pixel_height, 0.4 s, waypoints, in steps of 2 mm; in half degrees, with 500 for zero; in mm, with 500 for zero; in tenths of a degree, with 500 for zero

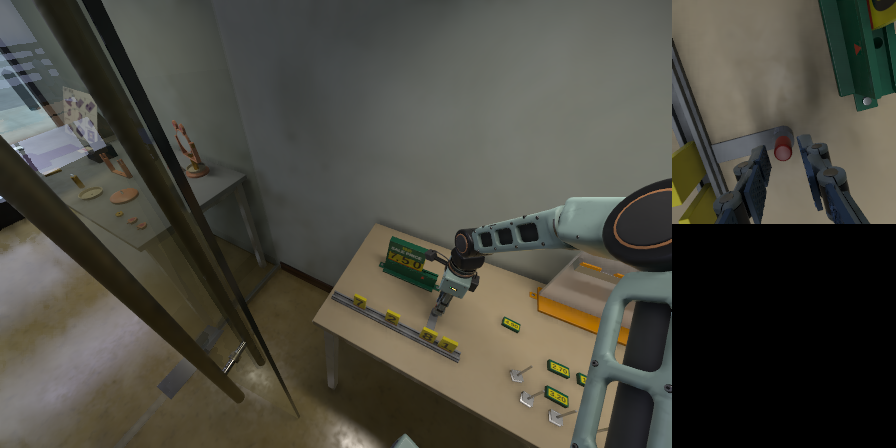R 319 712 392, 0 100 0, 49 0 87, 30. Base. Camera 1575, 0 69 72, 100 0 0

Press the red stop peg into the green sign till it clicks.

R439306426500500500500 B500500500
